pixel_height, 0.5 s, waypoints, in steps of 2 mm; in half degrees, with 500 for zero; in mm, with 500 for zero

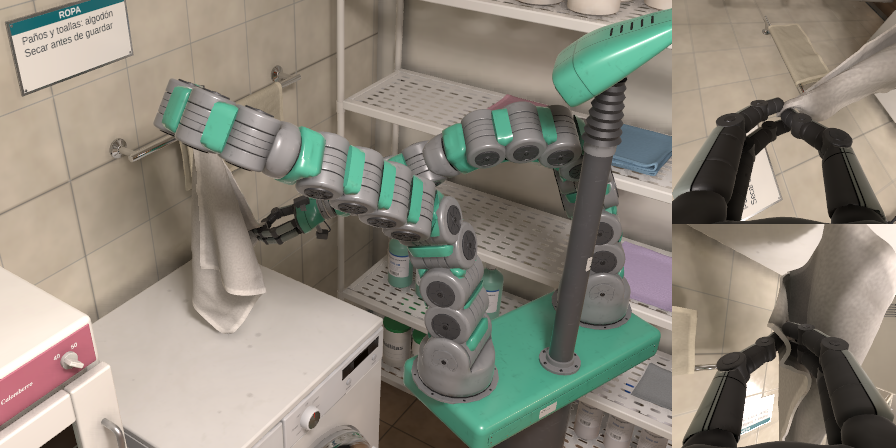R -170 956 1511, -91 41 2, 7 19 -98, 0, tips 0 -7 146, 12 6 148, -12 5 147. L -280 631 1441, -10 40 91, -11 91 -41, 0, tips 0 5 144, 12 -8 148, -12 4 144. Camera 2051, 0 53 85, 100 0 0

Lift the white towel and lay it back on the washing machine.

R249182586570488500500t500527484i500478489m500479489 L145131693477477552501t500479487i500522489m500512494
